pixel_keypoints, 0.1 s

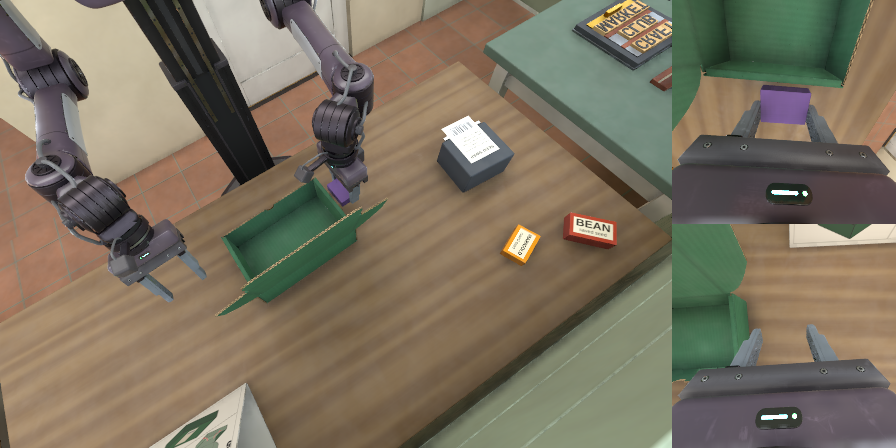R -286 112 631, 33 68 66, -81 56 -17, 60. L 21 -83 753, 9 41 91, -57 -72 39, 58. Base. Camera 732, -9 -41 -91

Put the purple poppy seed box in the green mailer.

R302526500366568500329606500 L497386450493420456512454459 B500500500
